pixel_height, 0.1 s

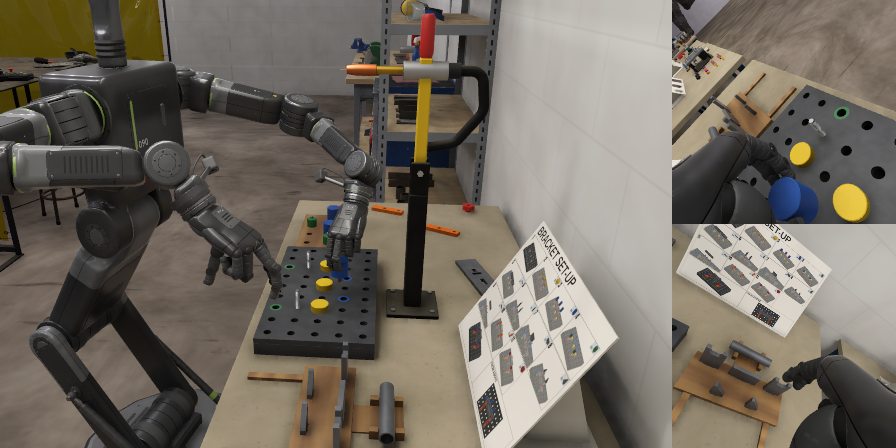R -153 449 818, 0 100 0, 96 0 -28, 96, tips 15 -12 123, 24 105 124, 6 106 125, -10 40 66, -22 39 60. L 10 588 1177, -1 100 1, 37 0 93, 32, tips 15 -23 124, 24 -71 125, 6 -71 125, -10 -43 56, -22 -42 51. Base. Camera 670, 0 39 92, 100 0 0

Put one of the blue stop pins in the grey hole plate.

R241283221500500500500t500500500i499500500m500500500r500500500l500500500 L343273063500496499485t502479494i499511497m500510497r500501500l500500500
